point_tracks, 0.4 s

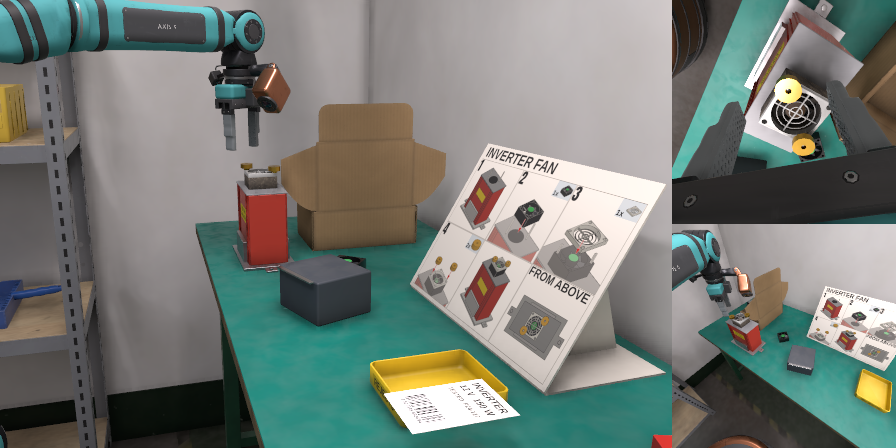R -197 -172 1324, 0 97 25, 50 -21 84, 65. Camera 411, 0 -97 -25
0: (239.5, 83.5, 1.294)
1: (228.6, 143.9, 1.288)
2: (253.9, 139.6, 1.359)

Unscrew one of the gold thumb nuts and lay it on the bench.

0: (242.3, 94.5, 1.298)
1: (230.1, 152.6, 1.322)
2: (258.2, 151.9, 1.334)
